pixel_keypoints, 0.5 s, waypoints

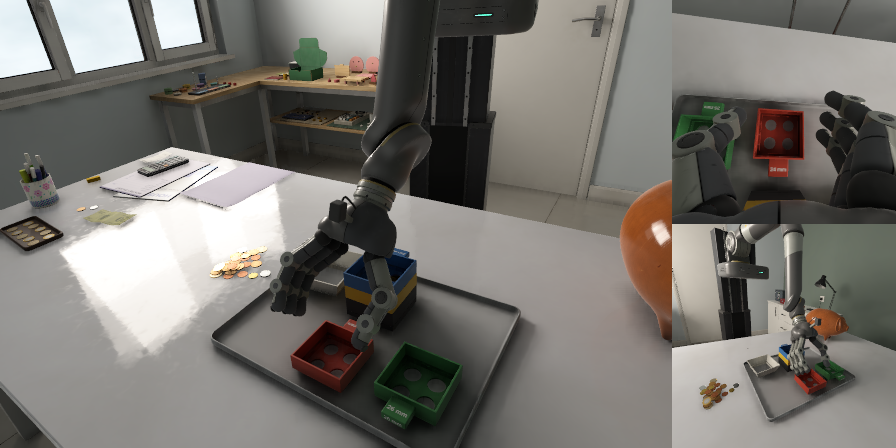R -16 133 621, -38 92 -11, -82 -28 50, 102, tips 0 -64 176, 30 61 178, 0 61 178, -30 61 178. Base. Camera 1269, -8 -87 -48

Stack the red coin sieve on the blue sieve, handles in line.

R515547501520689496450635501t500500500i500500500m500501500r500500500 B500500500
